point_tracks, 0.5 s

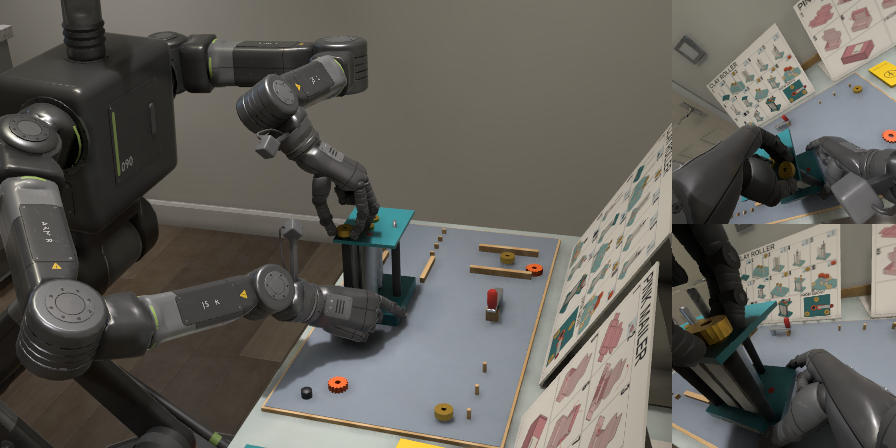R 51 138 1493, 28 23 93, 95 9 -30, 67, tips 16 -8 124, 16 102 125, 6 45 63, -10 43 56, -22 42 51. L 12 6 1443, 6 89 45, -99 -1 15, 21, tips 15 -30 125, 24 -64 126, 6 -67 125, -10 -40 66, -22 -39 60. Base. Camera 821, -6 -89 -45
0: (347.3, 297.8, 1.381)
1: (341.4, 306.7, 1.506)
2: (393.6, 313.1, 1.480)
3: (0.016, -0.008, 0.124)
4: (0.016, 0.102, 0.125)
5: (0.006, 0.045, 0.063)
6: (-0.010, 0.043, 0.056)
7: (-0.022, 0.042, 0.051)
10: (338.1, 154.6, 1.389)
11: (329.6, 226.7, 1.446)
12: (356.0, 227.0, 1.439)
13: (0.015, -0.030, 0.125)
14: (0.024, -0.064, 0.126)
15: (0.006, -0.067, 0.125)
16: (-0.010, -0.040, 0.066)
17: (-0.022, -0.039, 0.060)
base: (0.000, 0.000, 0.000)

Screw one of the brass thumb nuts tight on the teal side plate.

0: (347.6, 297.9, 1.381)
1: (346.0, 307.4, 1.504)
2: (389.4, 312.8, 1.482)
3: (0.015, 0.018, 0.127)
4: (0.016, 0.077, 0.128)
5: (0.006, 0.044, 0.063)
7: (-0.021, 0.041, 0.051)
10: (339.3, 154.5, 1.390)
11: (339.5, 223.8, 1.454)
12: (348.3, 229.0, 1.436)
13: (0.016, -0.042, 0.121)
14: (0.023, -0.057, 0.123)
15: (0.006, -0.063, 0.124)
16: (-0.010, -0.040, 0.061)
17: (-0.020, -0.039, 0.055)
